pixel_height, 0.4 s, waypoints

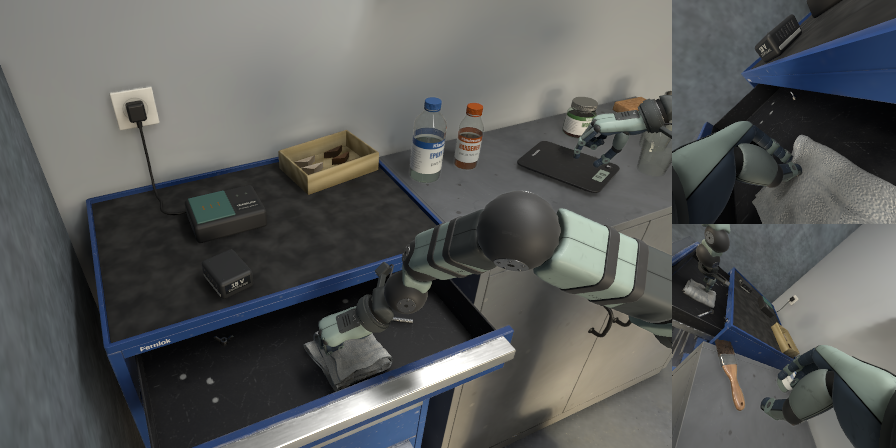R 503 538 913, -31 95 8, -92 -32 23, 18, tips 13 18 104, 13 61 106, 5 37 63, -8 34 55. L -9 768 632, -15 97 19, 97 10 24, 0, tips 13 -31 105, 14 -44 106, 5 -37 54, -8 -34 49. Camera 806, 0 61 79, 100 0 0

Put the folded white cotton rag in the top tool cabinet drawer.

R587157268500500500500t500500500i500500500m500500499r500500500 L326345038t502480492i504520491m500500499r500500499
